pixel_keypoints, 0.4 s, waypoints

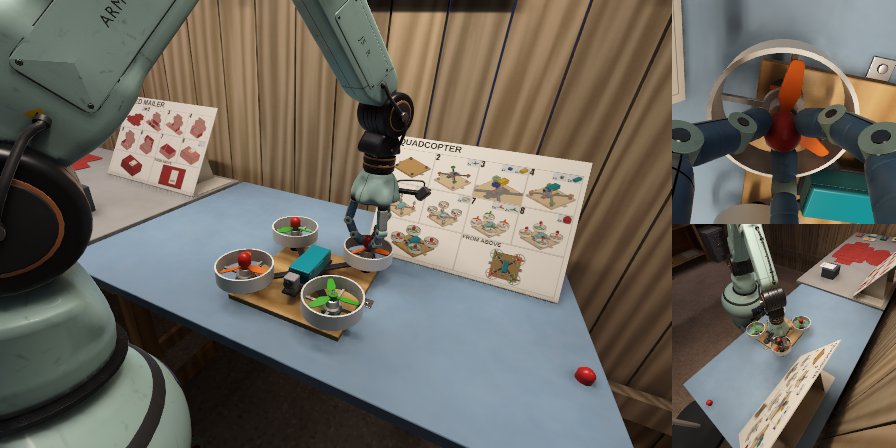R 71 32 653, -6 89 45, -68 29 -67, 19, tips 0 -18 146, 14 8 146, -15 9 146. Base. Camera 406, 7 -89 -45

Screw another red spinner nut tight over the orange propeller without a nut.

R539440500538516504527527495t500497500i503502500m497502500 B500500500
